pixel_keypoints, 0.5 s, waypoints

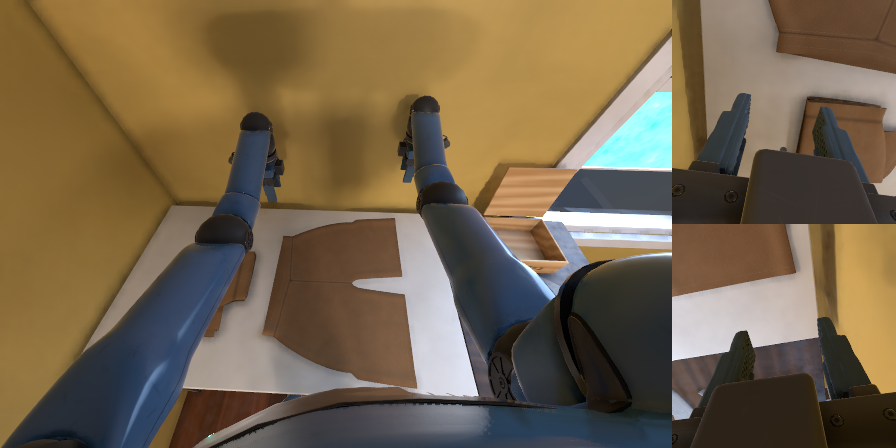R 246 -179 865, 0 62 79, 5 -79 62, 56. L -202 -110 809, 0 62 79, -5 79 -62, 56. Base. Head -12 52. Camera 857, 0 -61 -79

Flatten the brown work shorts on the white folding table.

R568423616 L438449625 B500500500
